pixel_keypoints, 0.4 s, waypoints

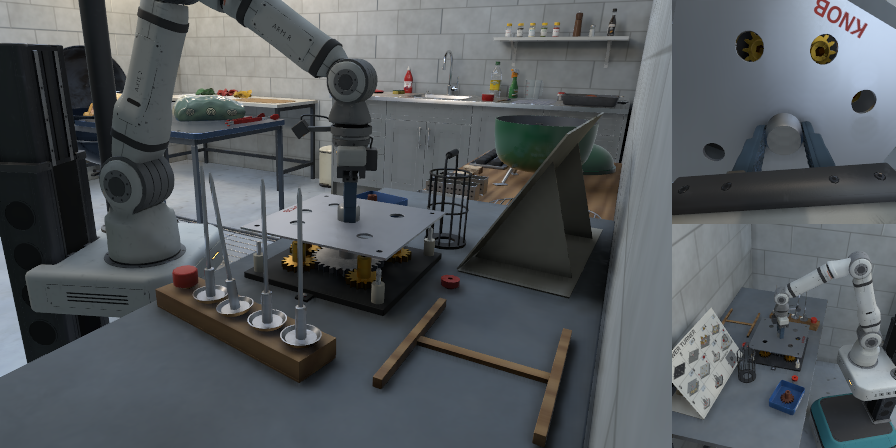R 24 -22 886, -1 95 32, 1 -32 95, 39. Base. Camera 356, 1 -95 -31

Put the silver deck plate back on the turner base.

R514392510513497516512484505
